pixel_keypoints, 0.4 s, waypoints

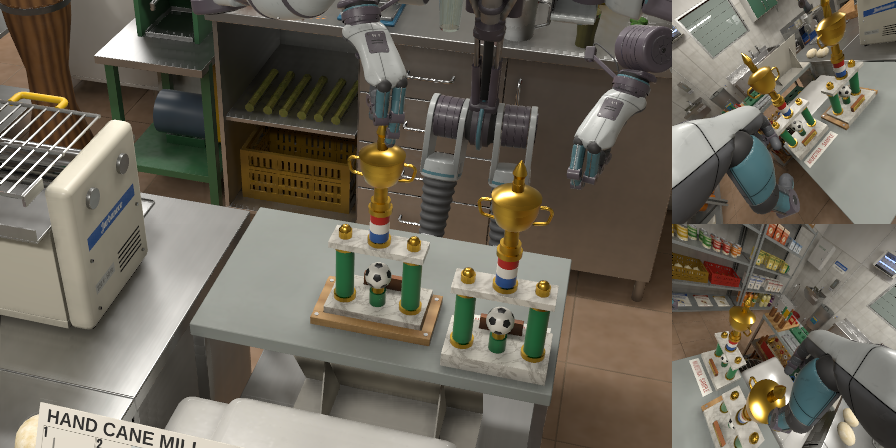R 79 -170 1686, -1 81 58, 26 56 -78, 43, tips 21 14 153, 21 101 155, 9 55 92. L 457 -80 1805, 0 81 59, 58 -48 66, 28, tips 24 -24 134, 25 -92 135, 9 -54 93. Base. Camera 1273, 0 -81 -58

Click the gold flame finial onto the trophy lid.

R548249498540331499552360497t500499500i500502500m500500501 L760347500t500500500i500500500m500501500 B500500500
